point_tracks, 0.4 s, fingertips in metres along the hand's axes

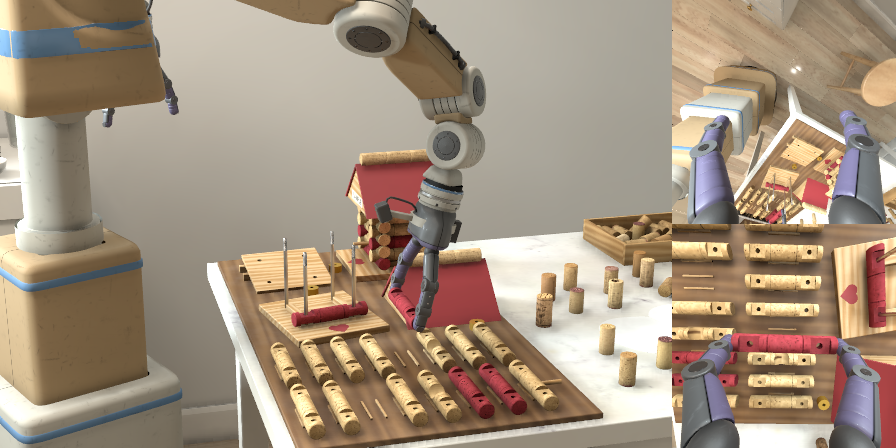R 101 113 1583, -27 94 22, -21 -28 94, 113, tips 0 -64 147, 0 65 147. L -353 -201 2029, 1 96 29, 68 -22 70, 126, tips 0 75 146, 0 -74 147. Base. Camera 658, -1 -96 -29
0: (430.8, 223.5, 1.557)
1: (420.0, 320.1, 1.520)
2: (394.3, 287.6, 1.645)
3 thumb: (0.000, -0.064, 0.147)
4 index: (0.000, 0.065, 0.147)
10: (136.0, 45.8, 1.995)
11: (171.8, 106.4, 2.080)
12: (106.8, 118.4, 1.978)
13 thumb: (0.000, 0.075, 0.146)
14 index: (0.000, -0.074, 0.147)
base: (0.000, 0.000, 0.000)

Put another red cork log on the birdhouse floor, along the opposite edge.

0: (416.3, 189.6, 1.558)
1: (390.3, 281.4, 1.537)
2: (391.3, 254.4, 1.650)
3 thumb: (0.000, -0.028, 0.148)
4 index: (0.000, 0.008, 0.143)
10: (135.9, 45.8, 1.995)
11: (171.8, 106.4, 2.080)
12: (106.8, 118.4, 1.979)
